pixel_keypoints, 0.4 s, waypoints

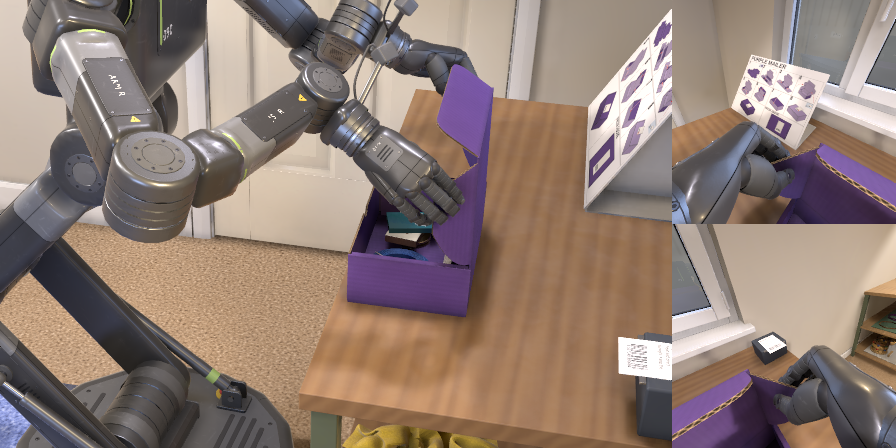R 152 -33 1461, 64 51 57, 42 39 -82, 0, tips 15 38 123, 21 50 125, 4 52 124, -12 52 121, -28 49 109. L 207 -178 1715, 50 86 -3, -73 40 -56, 0, tips 15 -40 123, 22 -52 125, 4 -52 126, -12 -54 121, -28 -49 109. Base. Camera 1662, 2 -86 -50

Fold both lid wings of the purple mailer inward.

R533375541595445527600452526t505524489i498481491m500495498r501497500l500500500 L564256485612349487618342488t503477490i498513494m501511494r500503499l500500500 B500500500
